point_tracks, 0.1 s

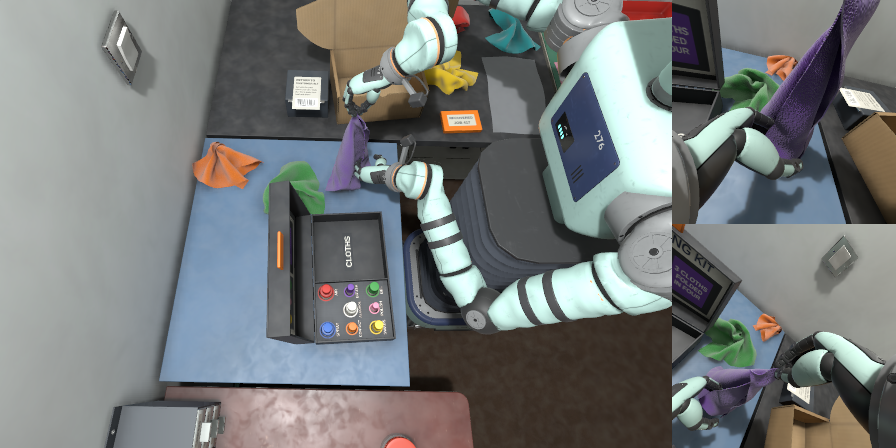R 52 -234 758, -2 39 92, -98 -17 5, 0, tips 12 42 103, 18 53 105, 4 48 103. L 83 -160 912, -2 -54 84, 93 -33 -19, 24, tips 13 -20 104, 17 -58 105, 4 -56 106. Base. Camera 870, 2 -39 -92
0: (365.7, 65.4, 0.648)
1: (364.8, 111.4, 0.758)
2: (355.3, 110.0, 0.759)
3: (0.012, 0.042, 0.103)
4: (0.018, 0.053, 0.105)
5: (0.004, 0.048, 0.103)
10: (372.8, 180.2, 0.811)
11: (376.1, 156.2, 0.908)
12: (359.7, 162.5, 0.916)
13: (0.013, -0.020, 0.104)
14: (0.017, -0.058, 0.105)
15: (0.004, -0.056, 0.106)
base: (0.000, 0.000, 0.000)

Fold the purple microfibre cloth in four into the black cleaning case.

0: (365.7, 65.3, 0.648)
1: (364.8, 111.4, 0.758)
2: (355.3, 109.9, 0.759)
3: (0.014, 0.053, 0.098)
4: (0.017, 0.044, 0.102)
5: (0.004, 0.047, 0.103)
10: (372.8, 180.2, 0.811)
11: (374.6, 156.8, 0.909)
12: (361.2, 161.9, 0.916)
13: (0.013, -0.024, 0.104)
14: (0.017, -0.053, 0.105)
15: (0.004, -0.050, 0.106)
